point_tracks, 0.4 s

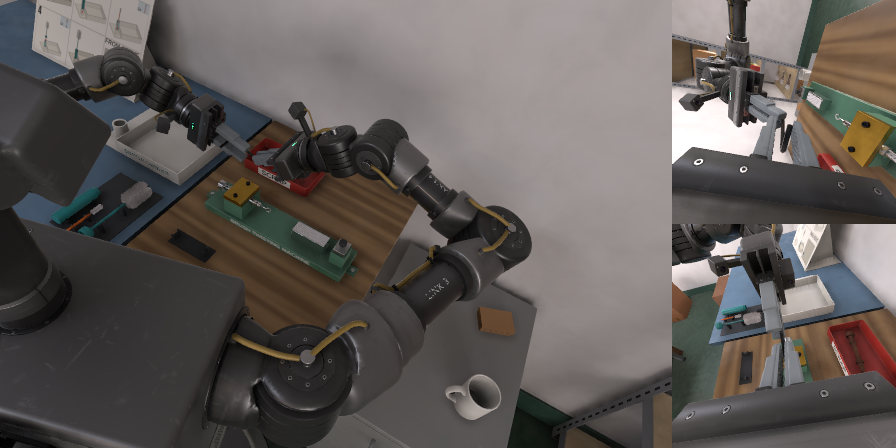R -157 -138 848, -81 -4 59, 47 -64 61, 5. L -198 -154 852, 80 60 1, -37 49 79, 22. Base. Camera 790, 16 -63 -76
0: (303.9, 153.7, 0.777)
1: (256.5, 160.3, 0.840)
2: (263.4, 153.9, 0.855)
10: (194.8, 115.2, 0.851)
11: (238.8, 155.8, 0.868)
12: (242.6, 143.4, 0.835)
base: (0.000, 0.000, 0.000)

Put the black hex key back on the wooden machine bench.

0: (303.9, 153.7, 0.777)
1: (257.1, 159.6, 0.841)
2: (262.7, 154.4, 0.853)
10: (187.7, 110.2, 0.850)
11: (232.0, 150.9, 0.867)
12: (235.4, 138.2, 0.835)
